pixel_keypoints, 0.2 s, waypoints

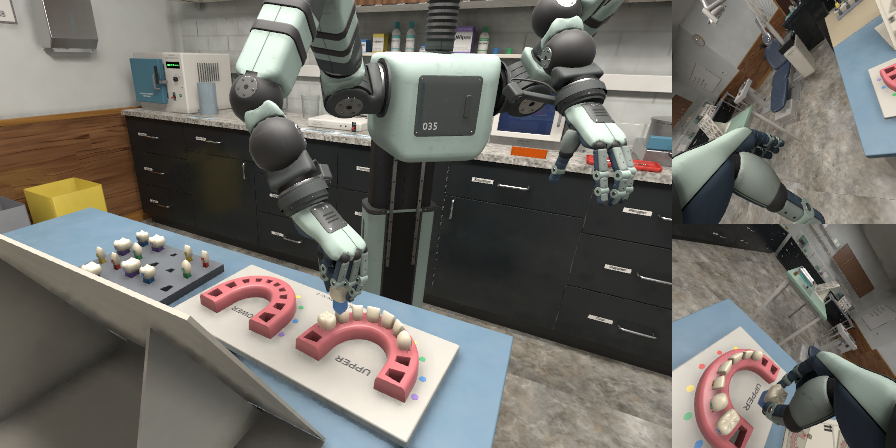R 6 85 511, -2 92 40, 77 27 -58, 11, tips 13 23 104, 13 55 105, 6 38 52, -8 36 46. L 352 -54 565, -2 92 39, -20 -39 90, 81, tips 13 10 103, 18 -89 104, 3 -89 105, -11 -90 102. Base. Camera 395, 2 -92 -39

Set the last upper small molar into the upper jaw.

R540477462528605456542613472t501514496i502487496m500500500r500500500 L763315500 B500500500
